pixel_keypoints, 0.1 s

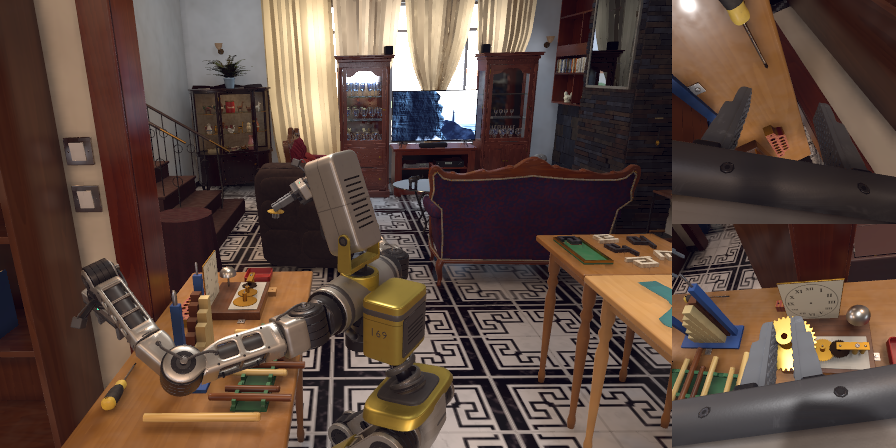R -195 -57 1599, -84 54 -2, -20 -28 94, 14. L -562 257 1234, -19 69 70, -81 -51 28, 59. Base. Camera 1553, -2 -96 -29

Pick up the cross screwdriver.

R470443500440474504439472496 L262638500258678488285692495
